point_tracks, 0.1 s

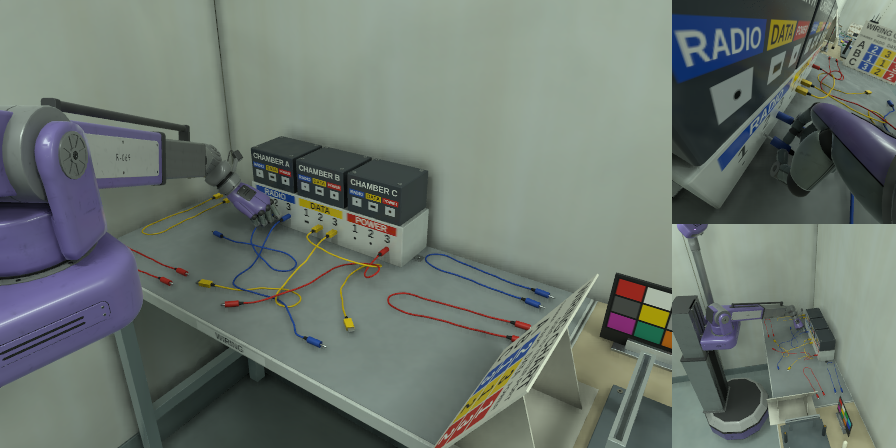R -177 -4 1418, 22 67 71, 84 24 -48, 0, tips 18 36 104, 19 59 104, 7 32 73, -8 29 66, -17 30 58. Base. Camera 1423, -2 -89 -46
0: (252.7, 188.4, 1.333)
1: (264.6, 220.4, 1.423)
2: (270.5, 222.2, 1.413)
3: (0.018, 0.036, 0.104)
4: (0.019, 0.059, 0.104)
5: (0.007, 0.032, 0.073)
6: (-0.008, 0.029, 0.066)
7: (-0.017, 0.030, 0.058)
base: (0.000, 0.000, 0.000)

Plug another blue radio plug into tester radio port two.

0: (252.4, 187.0, 1.334)
1: (264.2, 219.1, 1.423)
2: (270.2, 220.9, 1.414)
3: (0.019, 0.037, 0.103)
4: (0.020, 0.055, 0.102)
5: (0.007, 0.032, 0.074)
6: (-0.008, 0.029, 0.065)
7: (-0.016, 0.031, 0.059)
